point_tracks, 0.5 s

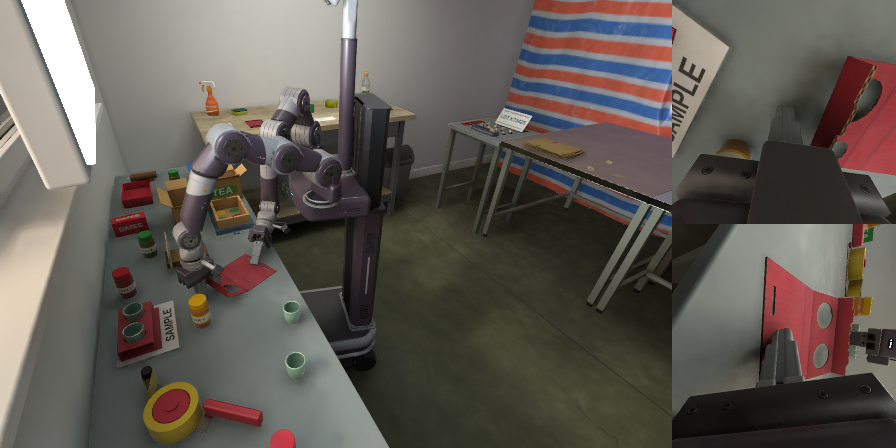R -283 132 1207, -14 88 -45, -6 -46 -88, 0. L -410 220 1057, -2 85 53, 59 -42 69, 0. Base. Camera 775, 2 -85 -53
0: (262.3, 230.3, 1.261)
1: (254.9, 261.8, 1.216)
2: (253.4, 259.7, 1.198)
10: (193.9, 263.8, 0.994)
11: (204.3, 292.7, 1.064)
12: (198.7, 296.4, 1.050)
base: (0.000, 0.000, 0.000)

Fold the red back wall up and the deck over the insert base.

0: (263.1, 228.8, 1.259)
1: (256.4, 260.9, 1.220)
2: (254.4, 258.5, 1.198)
10: (196.0, 263.8, 0.999)
11: (206.2, 292.5, 1.070)
12: (200.7, 296.1, 1.056)
base: (0.000, 0.000, -0.001)
